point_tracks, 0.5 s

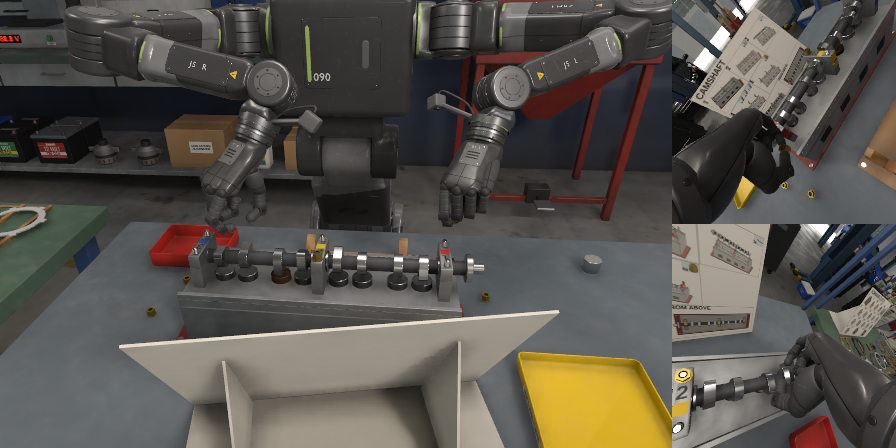R -150 7 763, 3 86 50, -69 38 -61, 12, tips 18 28 106, 18 66 108, 7 44 74, -10 40 66, -22 39 60. L 197 -1 805, 3 86 51, 57 -43 70, 2, tips 17 -34 106, 18 -58 108, 6 -45 63, -10 -43 56, -22 -42 50. Base. Camera 582, -2 -86 -50
0: (228.7, 156.5, 0.703)
1: (247.9, 223.5, 0.773)
2: (231.4, 231.4, 0.753)
3: (0.018, 0.028, 0.106)
4: (0.018, 0.066, 0.108)
5: (0.007, 0.044, 0.074)
6: (-0.010, 0.040, 0.066)
7: (-0.022, 0.039, 0.060)
10: (460.9, 154.9, 0.744)
11: (456.2, 219.3, 0.812)
12: (451.0, 225.0, 0.797)
13: (0.017, -0.034, 0.106)
14: (0.018, -0.058, 0.108)
15: (0.006, -0.045, 0.063)
16: (-0.010, -0.043, 0.056)
17: (-0.022, -0.042, 0.050)
base: (0.000, 0.000, 0.000)

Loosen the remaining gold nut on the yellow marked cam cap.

0: (304.5, 168.5, 0.679)
1: (319.5, 240.9, 0.738)
2: (298.5, 241.1, 0.739)
6: (-0.010, 0.040, 0.065)
7: (-0.021, 0.039, 0.059)
10: (480.2, 207.8, 0.835)
11: (476.4, 263.1, 0.900)
12: (468.1, 266.3, 0.892)
13: (0.017, -0.043, 0.101)
14: (0.020, -0.047, 0.102)
17: (-0.021, -0.041, 0.051)
